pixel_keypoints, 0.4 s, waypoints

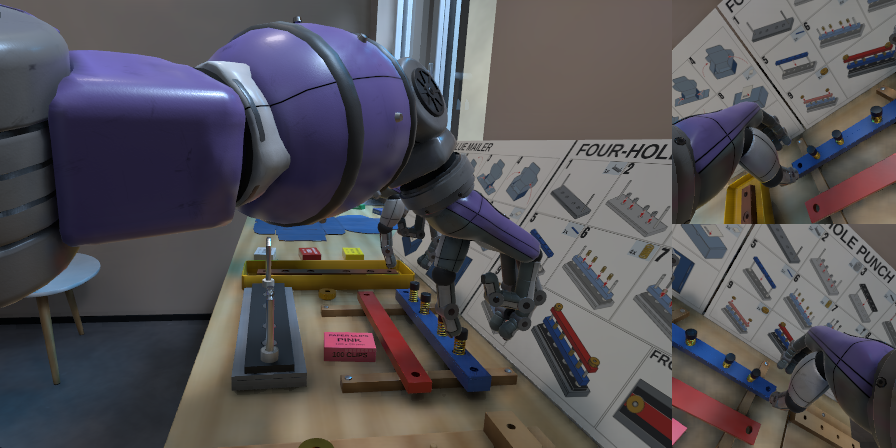R 141 98 417, -4 98 19, 99 1 15, 36, tips 15 21 124, 24 72 125, 7 72 125, -10 40 66. L 109 53 635, -4 98 19, -99 -1 -15, 35, tips 15 -22 125, 24 -72 125, 6 -72 125, -10 -40 66. Base. Camera 247, 4 -98 -19

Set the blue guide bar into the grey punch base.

R647543525t500500500i500500500r500500500 L573484516552599516584598515t500500500i500500500m500500500r500500500 B500500500
